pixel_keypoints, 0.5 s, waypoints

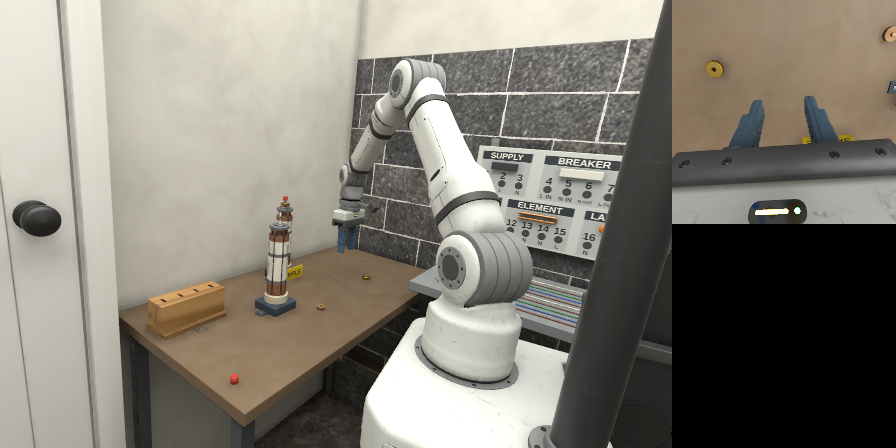R 31 73 1110, -9 97 21, -58 12 -80, 43. Base. Camera 450, 9 -97 -23

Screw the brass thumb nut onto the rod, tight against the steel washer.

R534515587534563584524569587 B500500500
